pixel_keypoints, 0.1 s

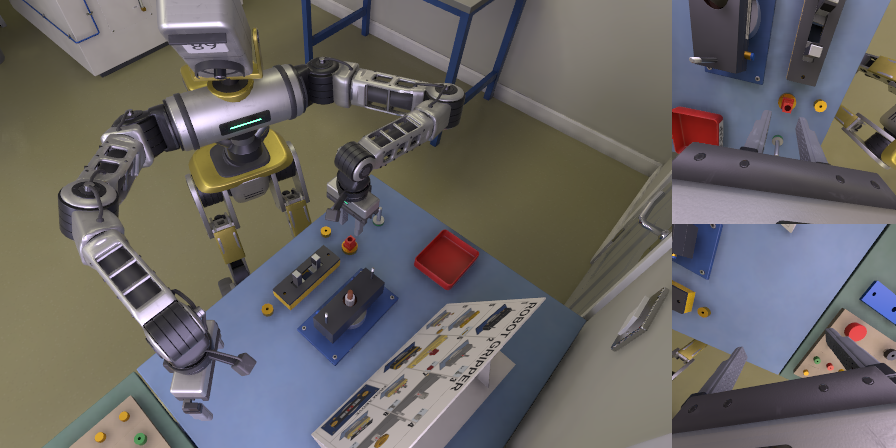R -213 264 760, 0 58 81, -1 81 -58, 110. L 35 1 1024, 0 58 81, -73 -56 40, 36. Base. Camera 965, 0 -58 -81

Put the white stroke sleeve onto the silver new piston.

R357692500 L516458447505499453524520452 B500500500
